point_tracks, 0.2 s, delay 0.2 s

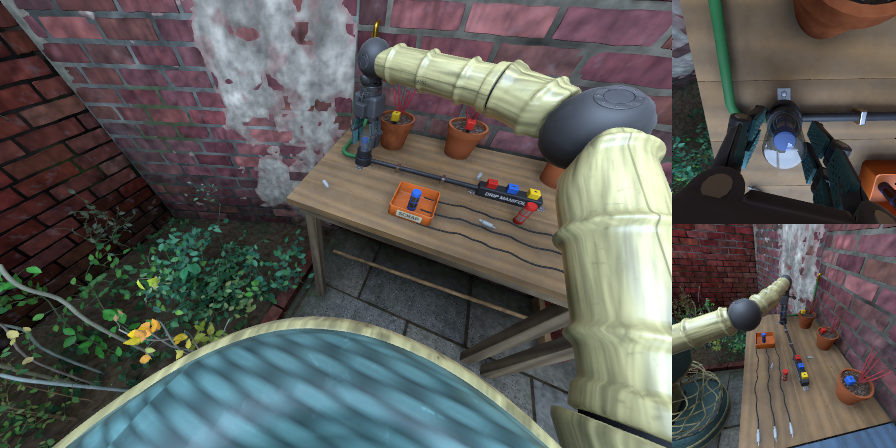R 100 -286 766, 0 65 76, 73 52 -45, 56. Camera 479, 0 -65 -76
0: (368.3, 102.1, 0.675)
1: (355.7, 135.5, 0.783)
2: (373.2, 143.4, 0.749)

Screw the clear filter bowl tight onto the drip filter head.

0: (368.3, 101.9, 0.675)
1: (359.2, 139.2, 0.766)
2: (369.7, 139.3, 0.765)
